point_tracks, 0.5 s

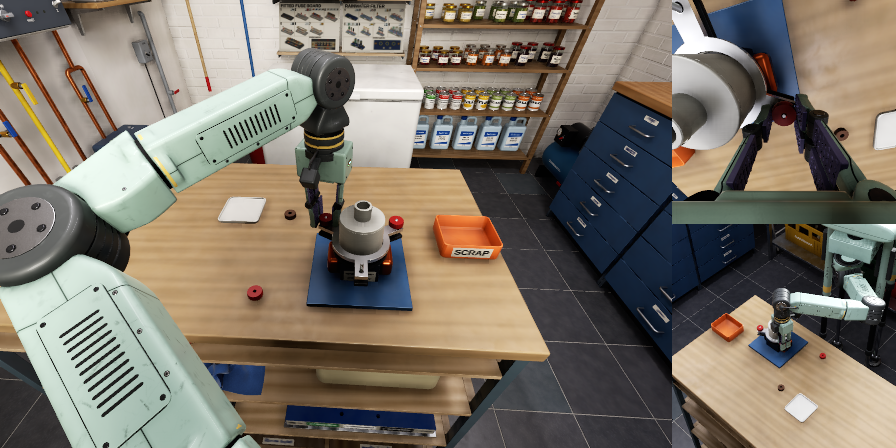R -19 -17 584, 0 76 65, -96 -19 22, 26. Base. Camera 473, 0 -76 -65
0: (323.8, 158.4, 0.506)
1: (336.7, 216.6, 0.579)
2: (314.1, 212.2, 0.589)
base: (0.000, 0.000, 0.000)

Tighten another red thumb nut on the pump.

0: (324.7, 158.5, 0.506)
1: (341.7, 214.3, 0.584)
2: (310.2, 214.7, 0.583)
